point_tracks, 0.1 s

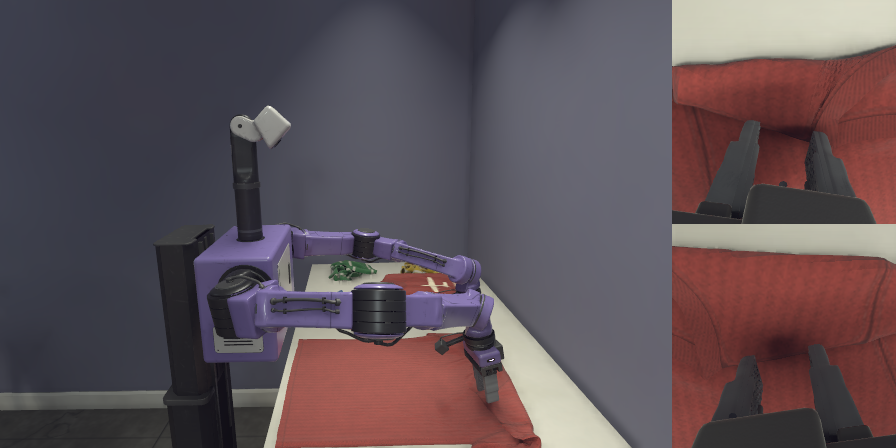R 353 388 1030, 21 95 23, 13 20 -97, 37. L 407 335 1270, 22 97 10, -45 19 -87, 37. Base. Camera 1456, -3 -98 -21
0: (479.3, 343.8, 1.002)
1: (480.9, 382.7, 1.057)
2: (492.2, 396.7, 1.002)
10: (468.9, 299.7, 1.257)
11: (474.8, 343.7, 1.245)
12: (478.2, 335.4, 1.294)
base: (0.000, 0.000, 0.000)

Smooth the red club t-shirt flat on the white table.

0: (483.9, 350.0, 1.006)
1: (486.1, 388.1, 1.061)
2: (498.1, 402.2, 1.006)
10: (474.4, 304.5, 1.261)
11: (480.8, 348.5, 1.247)
12: (485.4, 340.1, 1.295)
